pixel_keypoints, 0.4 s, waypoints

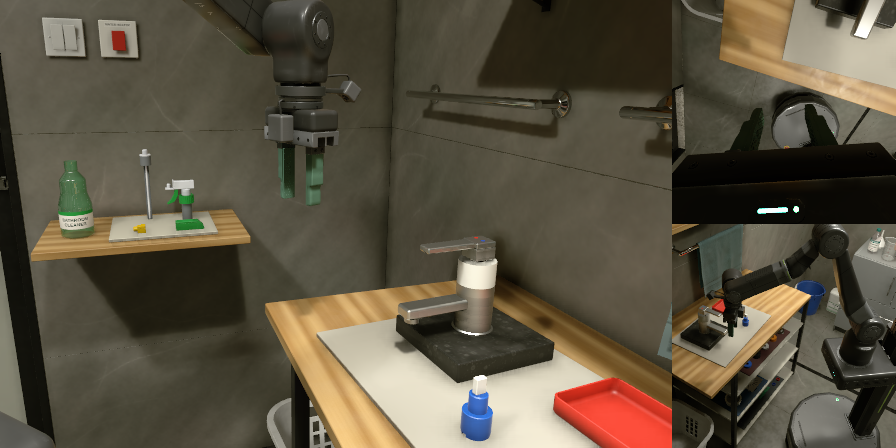R -52 -45 797, -2 96 27, 67 21 -71, 49. Camera 410, 1 -96 -26

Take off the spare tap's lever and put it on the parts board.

R565347497547466501576480492
